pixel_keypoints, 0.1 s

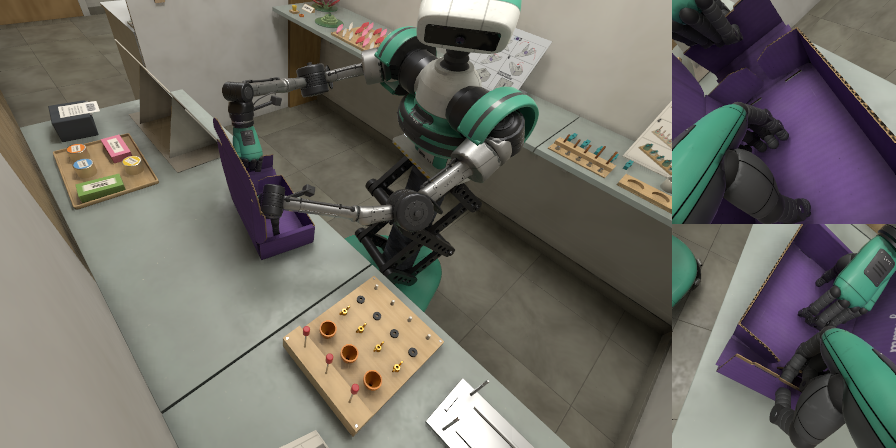R -253 -178 1041, -24 41 88, 37 88 -31, 0, tips 18 36 106, 19 50 108, 7 45 63, -10 43 56, -22 42 51. L -189 0 984, -4 65 76, 49 67 -55, 67, tips 14 -3 124, 21 -86 125, 5 -83 123, -13 -88 122, -27 -88 110. Base. Camera 1574, 11 -68 -73

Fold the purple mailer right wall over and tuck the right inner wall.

R419378487416408490417416491t502518488i505481483m500500500r500500500l500500501 L429460510440517512429491507t501496501i500500500m500497502r500500500l500499499
